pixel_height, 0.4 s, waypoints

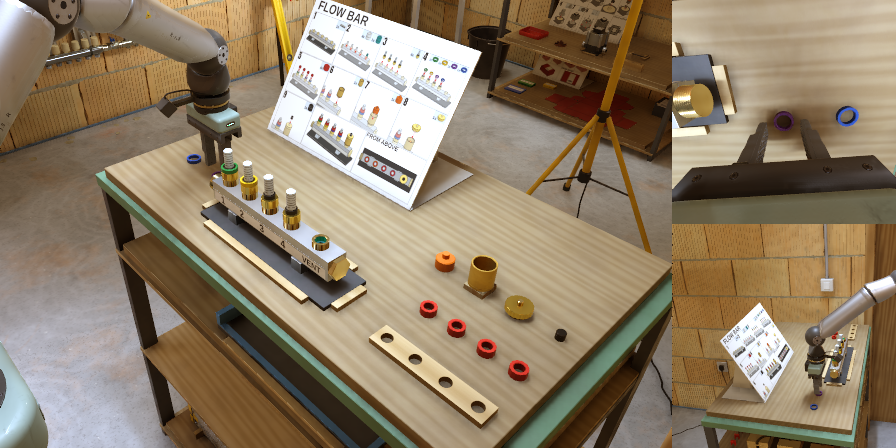R -216 612 1018, 0 100 0, -68 0 73, 42. Base. Camera 668, 1 59 80, 100 -2 0

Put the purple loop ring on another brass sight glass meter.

R218171039500500500500 B500500500
